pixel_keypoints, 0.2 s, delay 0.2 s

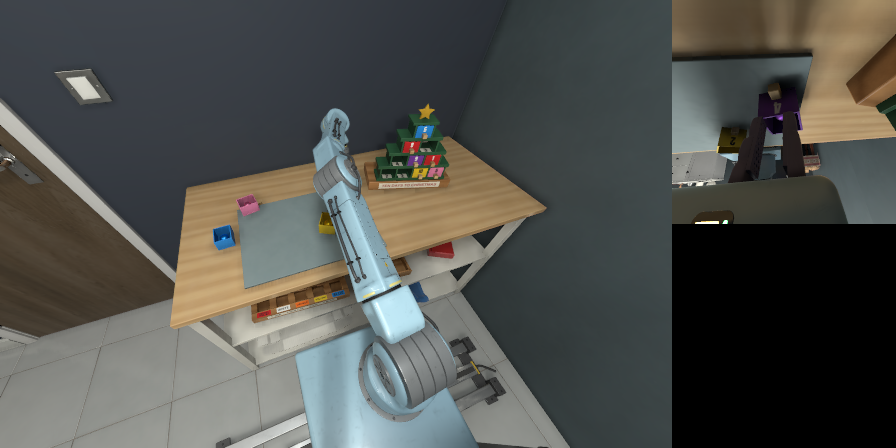R 32 -183 898, 18 84 51, 85 -40 35, 21. Base. Camera 626, 0 -66 -75

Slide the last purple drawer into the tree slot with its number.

R502384503503432503511427503 B500500500
